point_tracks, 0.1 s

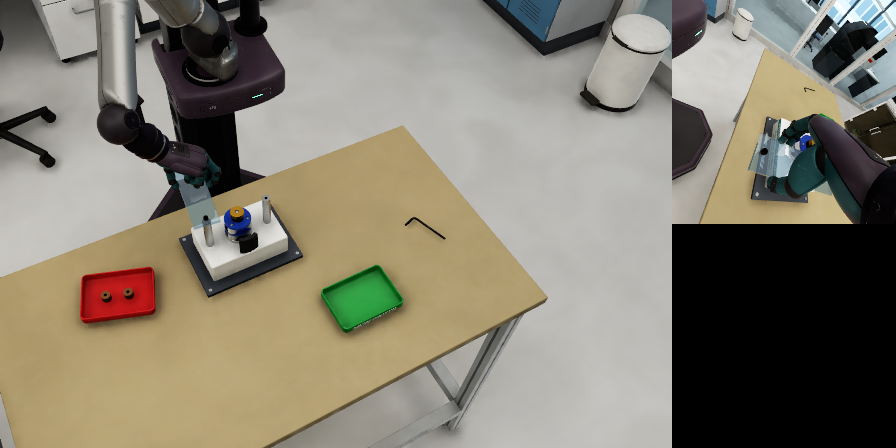R -306 -90 1416, -7 59 81, 97 -14 18, 52, tips 14 11 125, 23 77 125, 6 80 125, -10 42 56, -22 41 51. Base. Camera 1255, 5 -60 -80
0: (185.1, 142.2, 1.319)
1: (174.5, 183.0, 1.409)
2: (208.6, 178.7, 1.422)
3: (0.014, 0.011, 0.125)
4: (0.023, 0.077, 0.125)
5: (0.006, 0.080, 0.125)
6: (-0.010, 0.042, 0.056)
7: (-0.022, 0.041, 0.051)
base: (0.000, 0.000, 0.000)

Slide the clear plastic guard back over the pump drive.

0: (201.9, 138.7, 1.324)
1: (194.6, 175.9, 1.421)
2: (220.8, 179.3, 1.420)
3: (0.016, 0.030, 0.123)
4: (0.022, 0.068, 0.124)
5: (0.006, 0.069, 0.123)
6: (-0.010, 0.042, 0.057)
7: (-0.021, 0.042, 0.051)
